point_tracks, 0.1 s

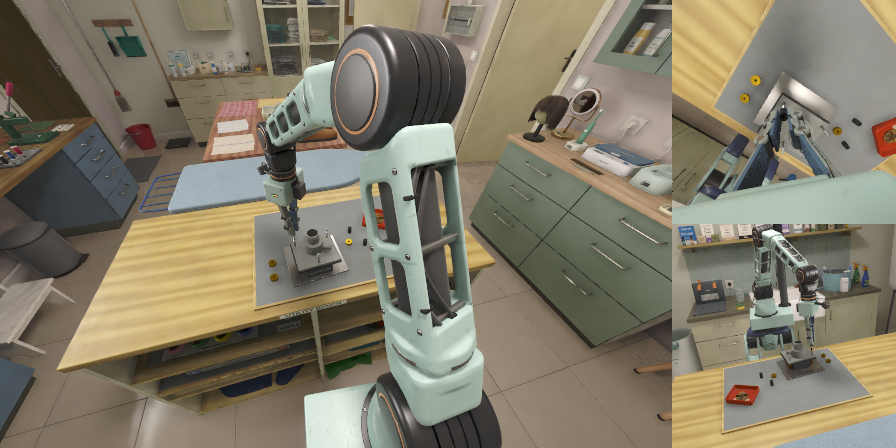R -130 10 702, -1 72 69, 38 -64 67, 13. Base. Camera 649, 0 -72 -69
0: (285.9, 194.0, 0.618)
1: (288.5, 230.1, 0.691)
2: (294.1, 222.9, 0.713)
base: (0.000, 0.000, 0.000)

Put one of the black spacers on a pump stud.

0: (286.1, 195.5, 0.622)
1: (289.2, 230.7, 0.696)
2: (293.9, 224.7, 0.714)
